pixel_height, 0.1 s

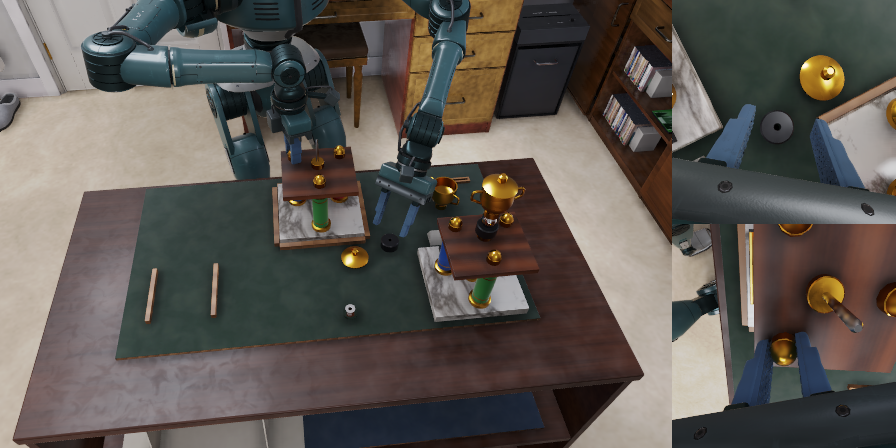R -94 750 850, -1 100 -1, 39 0 -92, 22. L 112 846 732, -29 85 -44, -84 0 53, 53. Base. Camera 925, 0 76 66, 100 1 0

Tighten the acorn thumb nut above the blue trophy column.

R292152174499553499489 L390224078 B500500500
